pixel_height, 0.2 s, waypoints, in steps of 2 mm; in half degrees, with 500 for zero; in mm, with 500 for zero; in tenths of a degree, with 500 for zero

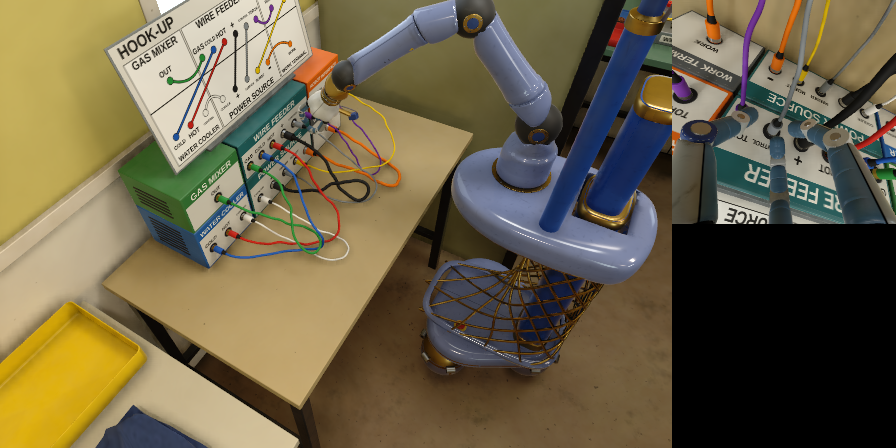R -112 884 1138, -44 84 33, -60 0 -80, 31, tips 0 -40 148, 9 8 146, -18 1 147. Base. Camera 1911, -3 76 64, 100 4 0

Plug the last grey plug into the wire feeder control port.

R328122518500500499494t500504499i501498500m507505499 B500500500
